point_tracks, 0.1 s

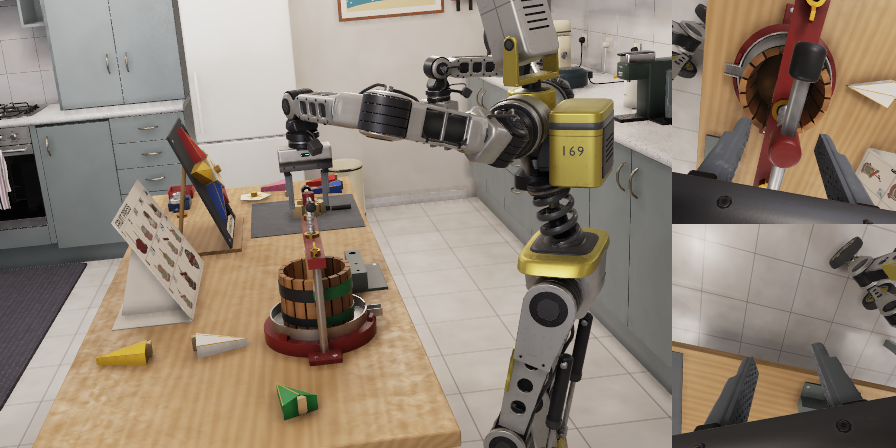R 288 -220 2287, 8 95 29, 52 21 -83, 52. L -58 -49 1775, 8 95 30, -99 11 -7, 61. Base. Camera 776, -8 -95 -29
0: (437.8, 99.6, 2.252)
1: (431.7, 141.4, 2.317)
2: (448.1, 144.8, 2.257)
10: (302.8, 145.1, 1.740)
11: (289.0, 202.1, 1.772)
12: (326.8, 198.2, 1.778)
base: (0.000, 0.000, 0.000)

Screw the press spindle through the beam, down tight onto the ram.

0: (437.8, 99.7, 2.252)
1: (431.7, 141.4, 2.317)
2: (448.1, 144.8, 2.257)
10: (302.7, 145.1, 1.740)
11: (296.7, 201.3, 1.774)
12: (319.2, 198.9, 1.777)
